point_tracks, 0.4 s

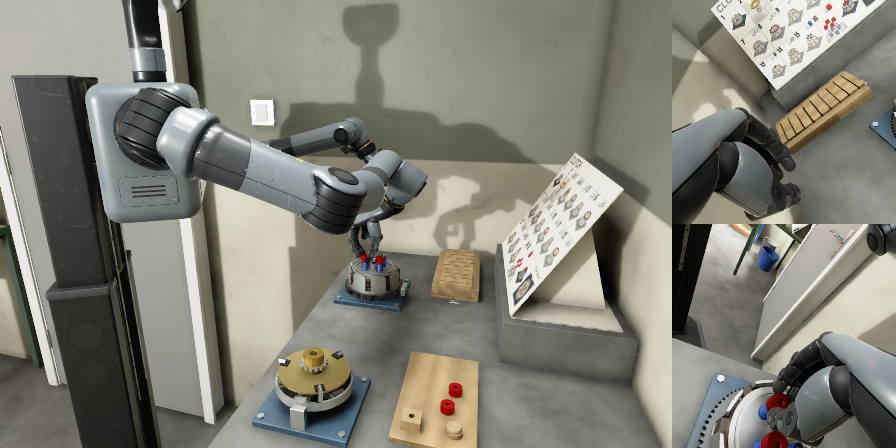R 75 73 1118, 1 96 29, -81 -16 57, 14, tips 17 32 123, 25 63 124, 6 63 124, -13 41 62. L 144 -79 1321, 1 95 31, -95 -8 29, 13, tips 17 -32 124, 25 -62 124, 6 -61 124, -13 -40 66. Base. Camera 524, -1 -95 -30
0: (365.0, 205.8, 1.083)
1: (370.5, 253.0, 1.108)
2: (359.1, 250.3, 1.128)
3: (0.017, 0.032, 0.123)
4: (0.025, 0.063, 0.124)
5: (0.006, 0.063, 0.124)
6: (-0.013, 0.041, 0.062)
10: (383.9, 156.6, 1.284)
11: (377.6, 196.3, 1.325)
12: (388.4, 196.9, 1.316)
13: (0.017, -0.032, 0.124)
14: (0.025, -0.062, 0.124)
15: (0.006, -0.061, 0.124)
16: (-0.013, -0.040, 0.066)
base: (0.000, 0.000, 0.000)

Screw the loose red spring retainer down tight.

0: (364.2, 205.9, 1.083)
1: (365.2, 253.1, 1.109)
2: (363.2, 250.3, 1.127)
3: (0.018, 0.042, 0.120)
4: (0.025, 0.059, 0.123)
5: (0.006, 0.059, 0.123)
6: (-0.013, 0.041, 0.058)
10: (383.7, 156.5, 1.284)
11: (377.5, 196.2, 1.325)
12: (388.3, 196.9, 1.316)
